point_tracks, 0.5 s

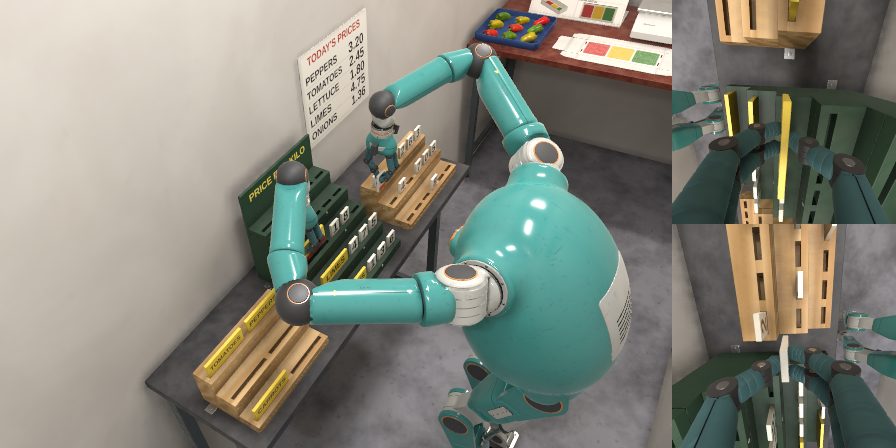R 127 -142 1605, 3 70 71, 85 36 -39, 3, tips 0 -9 145, 12 11 146, -12 11 146. L -77 53 1420, 9 68 73, -84 -34 42, 3, tips 0 11 144, 12 -9 146, -12 -9 146. Base. Camera 1191, -7 -73 -68
0: (380.5, 139.7, 1.519)
1: (375.9, 172.2, 1.609)
2: (383.0, 174.8, 1.600)
3: (0.000, -0.009, 0.145)
4: (0.012, 0.011, 0.146)
5: (-0.012, 0.011, 0.146)
10: (298.1, 211.1, 1.332)
11: (300.9, 242.2, 1.424)
12: (308.4, 245.5, 1.415)
13: (0.000, 0.011, 0.144)
14: (0.012, -0.009, 0.146)
15: (-0.012, -0.009, 0.146)
base: (0.000, 0.000, 0.000)

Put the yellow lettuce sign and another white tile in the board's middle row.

0: (353.6, 155.0, 1.487)
1: (351.7, 187.6, 1.576)
2: (357.9, 189.8, 1.568)
3: (0.000, 0.003, 0.139)
4: (0.012, 0.001, 0.142)
5: (-0.012, 0.001, 0.142)
10: (301.0, 207.7, 1.351)
11: (304.6, 238.8, 1.443)
12: (311.0, 241.5, 1.434)
13: (0.000, 0.001, 0.140)
14: (0.012, 0.000, 0.142)
15: (-0.012, 0.000, 0.142)
